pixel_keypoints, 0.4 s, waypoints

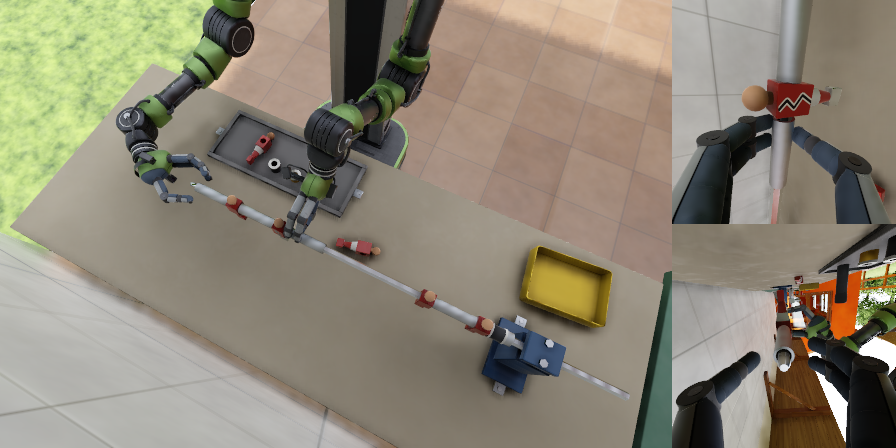R -329 -89 846, 89 42 -16, 45 -84 31, 52, tips 0 -35 145, 12 34 147, -12 34 147. L -86 20 802, -39 90 16, 22 -8 97, 17, tips 0 16 144, 12 -18 146, -12 -18 146. Base. Camera 889, -1 -35 -94

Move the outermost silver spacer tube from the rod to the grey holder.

R322414499353465497372425500t500500500i500500500m500500500 L481437500462510491459512509t500487495i500511496m500512496 B500500500
